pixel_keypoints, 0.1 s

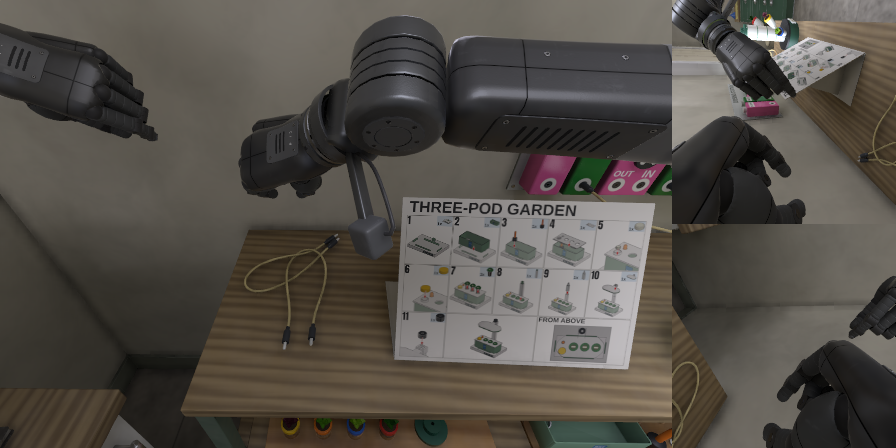R -66 -43 404, -2 18 98, -100 2 -3, 13, tips 15 27 124, 15 66 125, 6 44 74, -10 40 66, -22 39 60. L -259 -118 391, 18 15 97, -96 -17 21, 13, tips 15 -27 124, 15 -67 126, 7 -43 74, -10 -40 66, -21 -39 59. Base. Head 0 33. Camera 549, 0 -79 -61

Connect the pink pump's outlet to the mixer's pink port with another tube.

R440477603468502574442503575t500500500i499500500m500500500r500500500l500500500 L190274501287359502312363499t500500500i500500500m500500500r500500499l500500500 B500500500
